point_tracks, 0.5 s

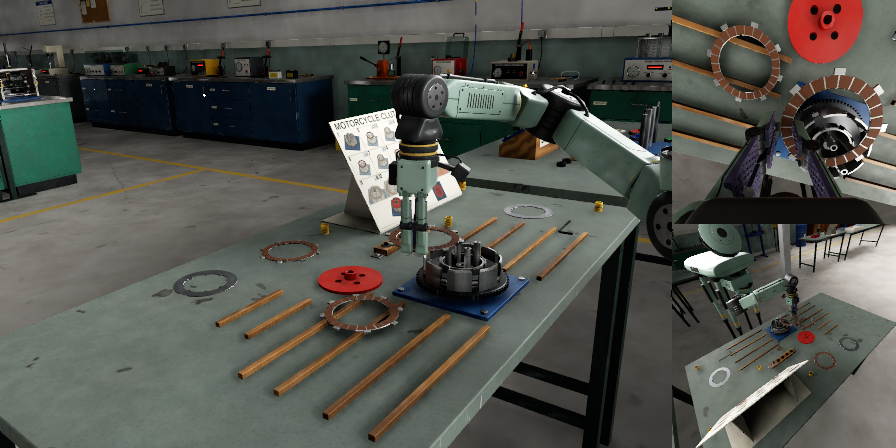R 140 28 991, 2 95 32, 35 -31 88, 22. Base. Camera 468, -4 -95 -31
0: (416.9, 171.7, 0.953)
1: (412.7, 243.3, 0.972)
2: (418.2, 235.3, 1.010)
base: (0.000, 0.000, 0.000)

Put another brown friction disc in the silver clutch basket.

0: (448.3, 166.1, 0.964)
1: (442.3, 235.9, 0.989)
2: (451.4, 230.5, 1.014)
